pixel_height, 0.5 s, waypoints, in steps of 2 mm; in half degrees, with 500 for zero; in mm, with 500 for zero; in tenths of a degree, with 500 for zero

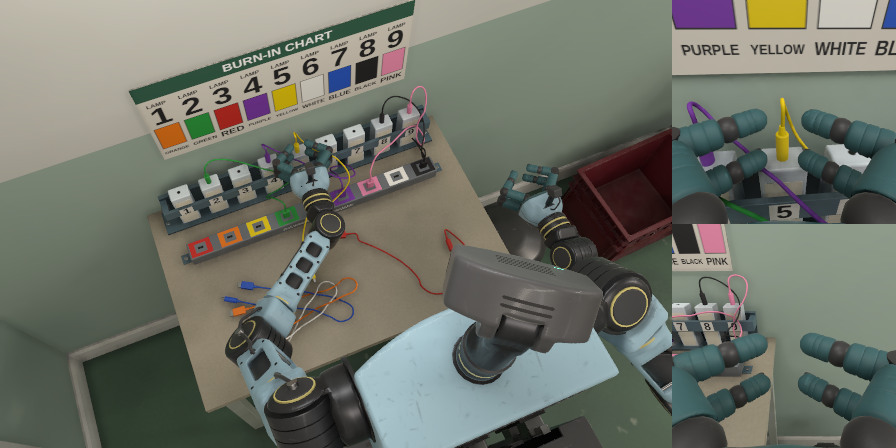R 373 1148 643, -38 9 92, 92 0 38, 22, tips 19 -19 109, 19 19 109, -19 19 109, -19 -19 109. L -100 1162 721, -30 -1 95, 95 1 30, 23, tips 19 19 109, 19 -19 109, -19 -21 109, -19 19 109. Base. Camera 2125, -1 91 41, 100 1 0

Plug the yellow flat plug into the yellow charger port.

R515169488500500500501t500500500i500500500m500500500r500500500 L309162486497564482501t500500500i500500500m500501500r500501500 B500500500
